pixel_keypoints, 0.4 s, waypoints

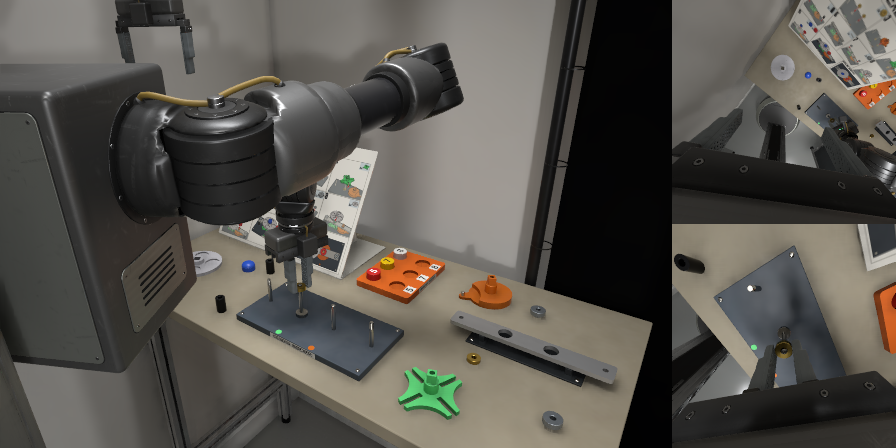R -70 114 936, 2 91 42, 79 -28 55, 23. L -337 -300 932, 2 91 42, 99 5 -16, 110. Base. Camera 586, -2 -91 -42

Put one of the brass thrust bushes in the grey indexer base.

R460530518460613524468608511 L313163500 B500500501
